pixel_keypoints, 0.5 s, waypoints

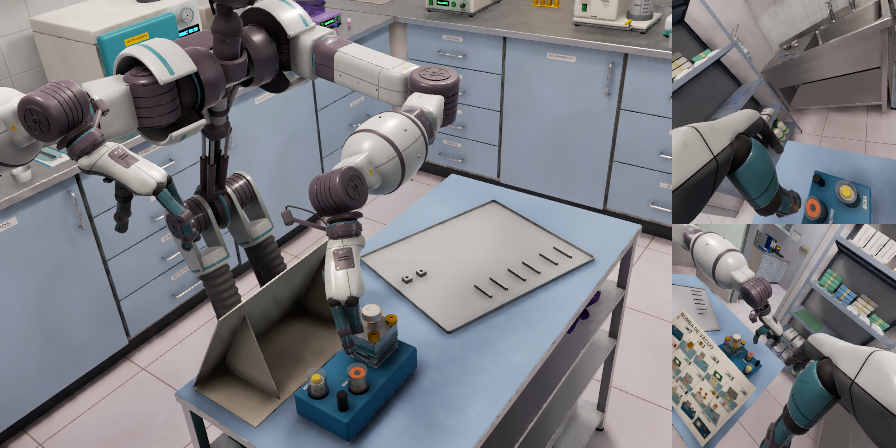R -310 10 1189, 9 84 54, 93 13 -36, 119, tips 21 -14 152, 30 130 154, 6 130 155. L 18 192 1261, 10 85 51, -11 -50 86, 46, tips 21 -12 153, 21 -103 155, 9 -55 93. Base. Camera 1075, -8 -84 -53

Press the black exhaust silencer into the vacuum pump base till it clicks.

R304414500287498500355514500t500500500i500500500m500500500 L528520526530583527535617525t500500500i500500500m500500499 B500500500
